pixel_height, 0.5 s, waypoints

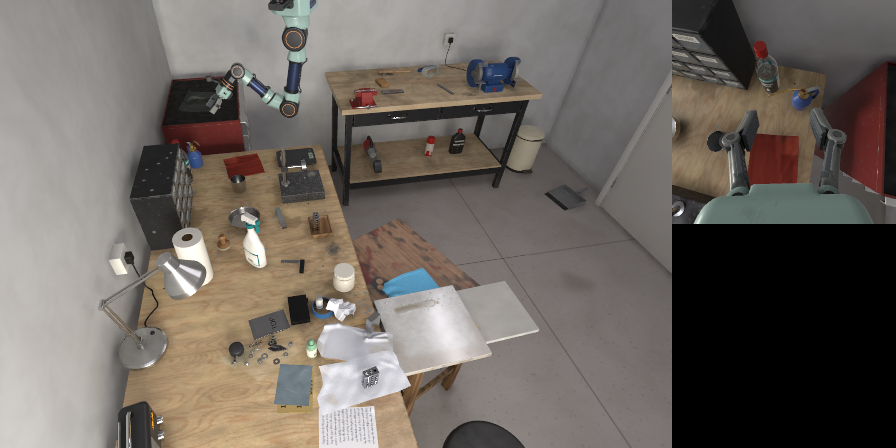R -624 980 1928, -63 71 -31, -44 0 90, 66. Base. Camera 1334, 1 68 74, 100 -1 0

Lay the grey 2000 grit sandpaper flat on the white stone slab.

R210107353500500500500 B602616615
